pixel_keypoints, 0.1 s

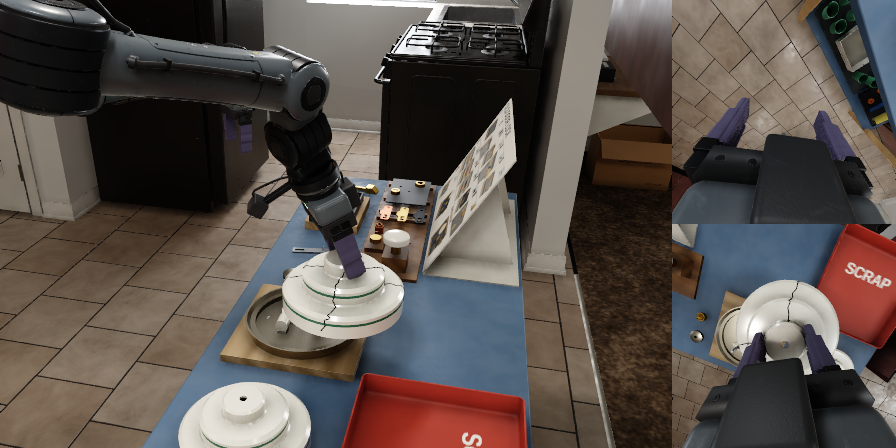R 15 49 937, 31 79 53, 34 43 -84, 56. L -250 -212 1636, -1 89 45, 49 40 -78, 94. Base. Camera 684, 1 -89 -45

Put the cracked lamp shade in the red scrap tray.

R502476461521563458536598463 L399307500 B500500500
